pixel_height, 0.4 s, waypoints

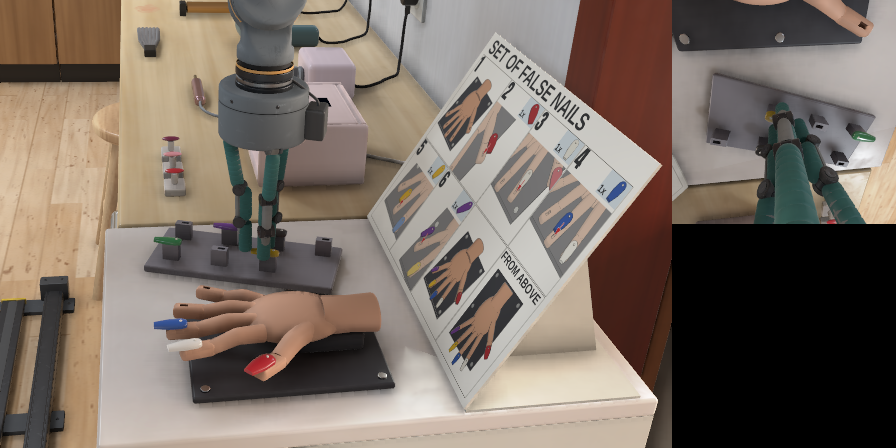R -60 528 964, -1 100 0, -62 0 -79, 18. Camera 574, 3 46 89, 100 -6 0

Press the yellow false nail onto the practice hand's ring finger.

R258236053500498500491
